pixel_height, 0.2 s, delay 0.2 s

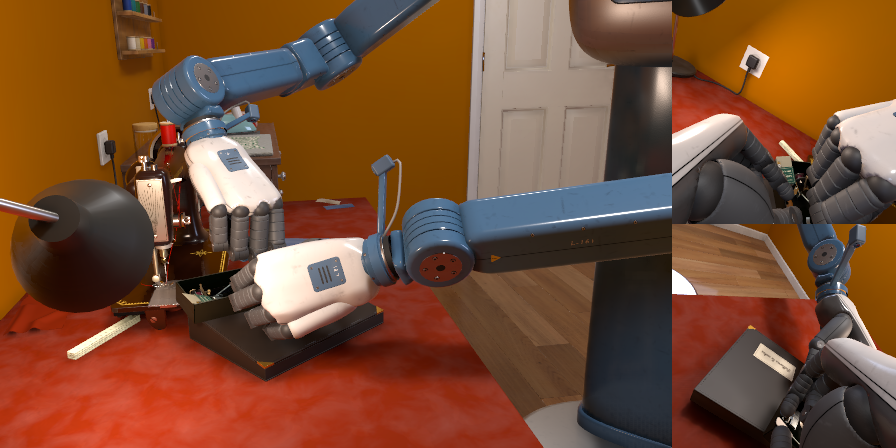R -141 320 866, -8 99 8, 68 12 -72, 3, tips 24 49 155, 26 84 157, 9 62 105, -14 57 94, -30 55 85. L -122 320 792, -54 45 72, 80 -1 60, 0, tips 21 -51 176, 23 -82 178, 9 -62 106, -14 -57 94, -30 -55 85. Camera 402, -1 28 96, 100 2 0

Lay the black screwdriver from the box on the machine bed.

R248268077499501499499t500500500i499500499m500501500r500500500l500500500 L254285080500500500500t501487496i502513496m500501495r500500497l500500496
